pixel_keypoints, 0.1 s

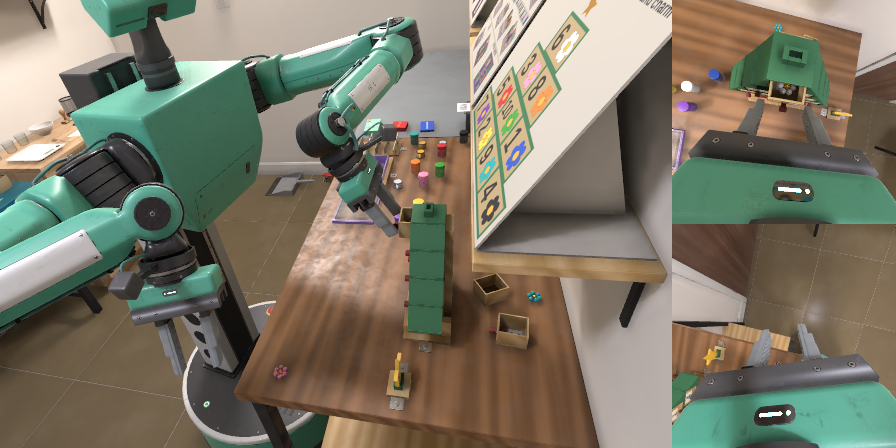R -187 183 561, 20 96 20, -98 21 -3, 40. L 106 -9 778, 62 70 36, -23 60 -77, 57. Base. Camera 697, -14 -79 -59

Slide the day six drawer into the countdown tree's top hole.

R338577500 L515421502550510502556474502 B500500500
